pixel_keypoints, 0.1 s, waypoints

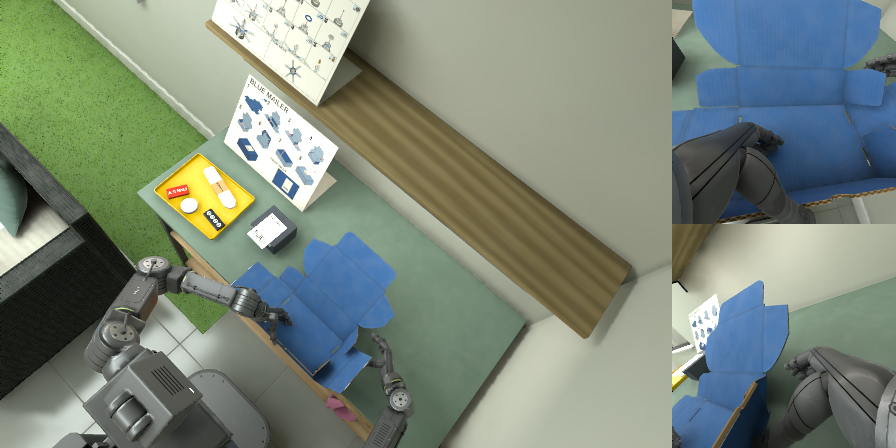R 95 389 1426, -82 -30 48, 55 -64 54, 81, tips 12 -7 103, 17 89 104, 3 89 105, -10 90 103, -23 87 86. L -170 343 1437, 21 90 37, -39 43 -81, 81, tips 13 7 103, 18 -89 104, 3 -90 105, -11 -90 102, -24 -88 86. Base. Camera 1505, 12 -42 -90

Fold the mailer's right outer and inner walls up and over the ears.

R554688528513685517526649523t502502501i500500500m500500500r500500500l500501500 L435614507437676505453648505t500500500i500500500m501502500r488488495l500500500 B500500500
